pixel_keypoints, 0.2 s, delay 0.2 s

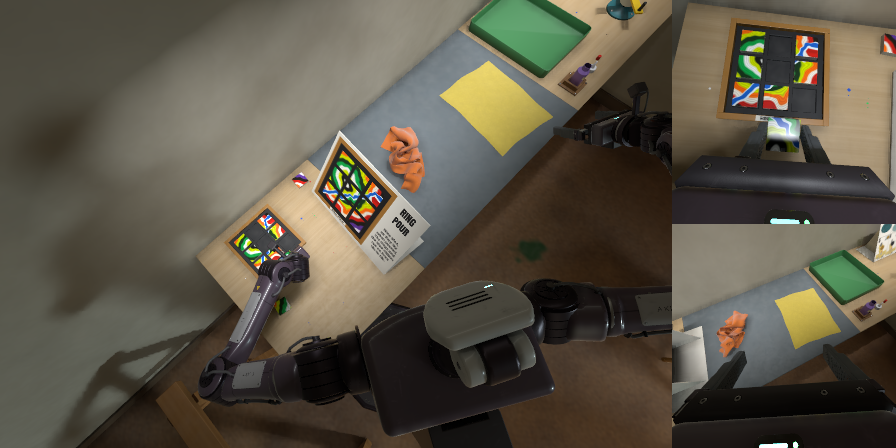R 627 -260 910, -19 -37 91, 94 -35 5, 110. L -165 119 1207, -26 -4 96, 72 -68 17, 47. Base. Camera 1251, -5 -32 -95

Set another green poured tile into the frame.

R783357500718361500763336500 L445555499452537498438548505 B500500500
